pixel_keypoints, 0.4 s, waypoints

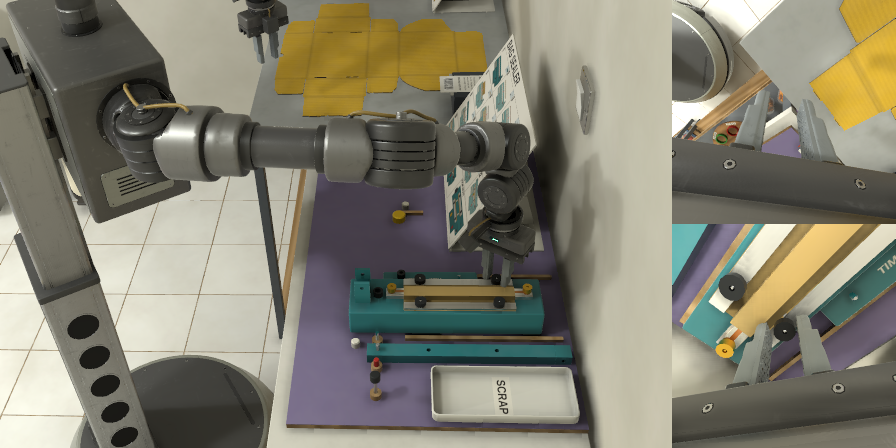R 294 94 1518, 6 76 65, -80 -35 48, 26. L -165 -408 2004, 6 76 65, 82 -41 41, 28. Base. Camera 1973, -6 -76 -65

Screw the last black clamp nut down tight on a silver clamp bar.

R663501500664573508654576492 L425179500 B500500500
